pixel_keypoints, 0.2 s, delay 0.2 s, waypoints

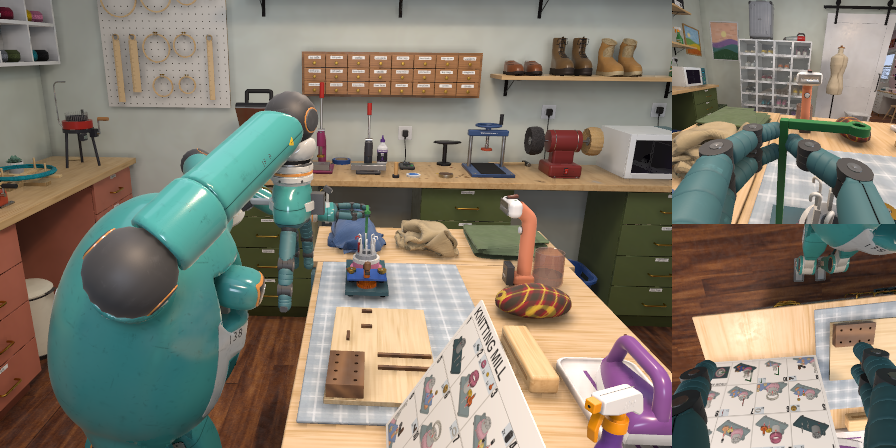R -62 81 803, 0 95 31, 9 -30 95, 126, tips 0 -75 146, 12 74 147, -12 74 147. L 89 -34 1651, 100 1 6, 5 30 -95, 1, tips 0 9 144, 12 -9 146, -12 -9 146. Base. Camera 1540, 1 -95 -30

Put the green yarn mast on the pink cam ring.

R456464500 L489486502528486504528484499t500462471i500536476m500536475 B500500500
